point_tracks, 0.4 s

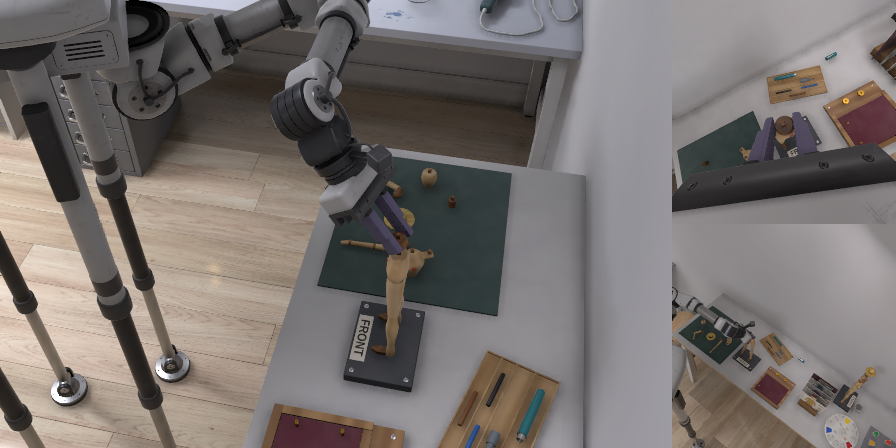R 85 19 1084, 57 74 35, -48 65 -59, 25. Base. Camera 1098, -1 -67 -74
0: (347.2, 170.1, 1.042)
1: (403.4, 225.9, 1.097)
2: (389.2, 247.3, 1.071)
base: (0.000, 0.000, 0.000)

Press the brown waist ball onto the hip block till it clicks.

0: (349.0, 174.3, 1.046)
1: (401.1, 235.5, 1.094)
2: (394.8, 245.1, 1.083)
